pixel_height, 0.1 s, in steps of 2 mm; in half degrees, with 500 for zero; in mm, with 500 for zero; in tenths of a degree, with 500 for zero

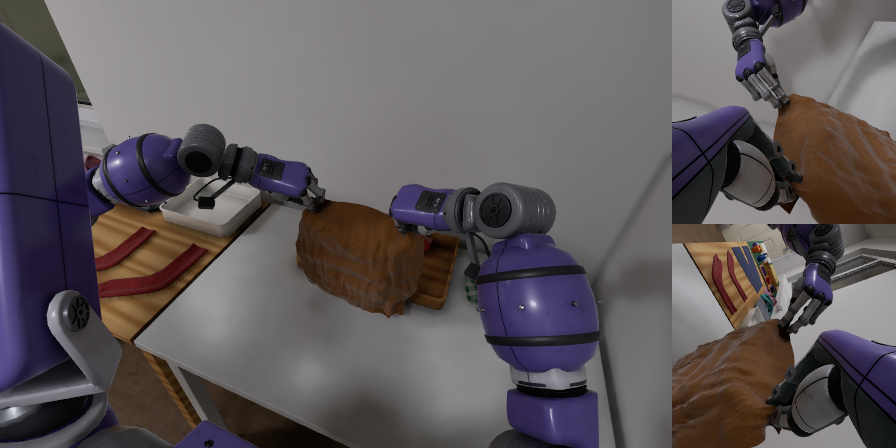R 116 391 494, 4 79 61, -88 -26 39, 0, tips 16 38 125, 25 48 125, 8 50 126, -11 43 56. L -59 391 572, 43 79 44, -88 26 39, 0, tips 13 -39 125, 25 -48 125, 5 -52 126, -10 -43 56. Base. Camera 1468, -2 61 79, 100 3 0

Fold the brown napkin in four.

R407225537t501523490i496489495m497490495r500500500 L312203537t504476491i496510496m500511494r500500500 B500500500
